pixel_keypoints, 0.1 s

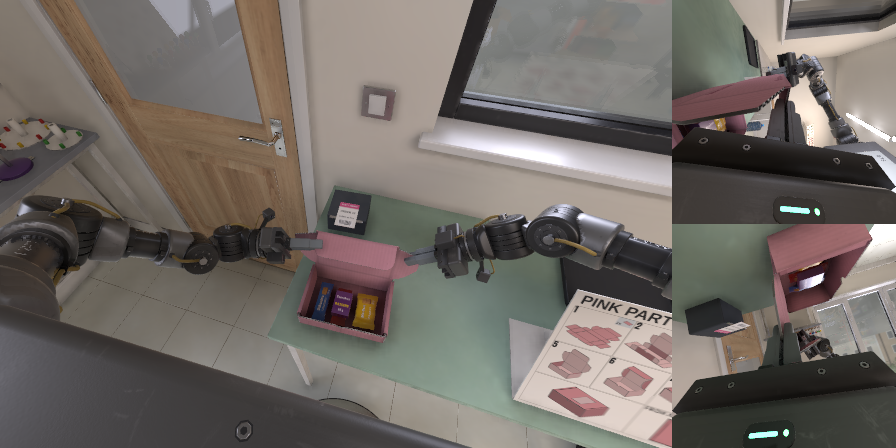R 175 82 684, -78 27 56, -23 72 -66, 2. L -42 48 678, 100 2 -9, -8 -34 -94, 2. Base. Camera 1621, 0 -60 -80

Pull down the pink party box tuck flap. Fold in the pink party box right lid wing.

R625533502573547498573555505 L434529521481531519483530510 B500500500
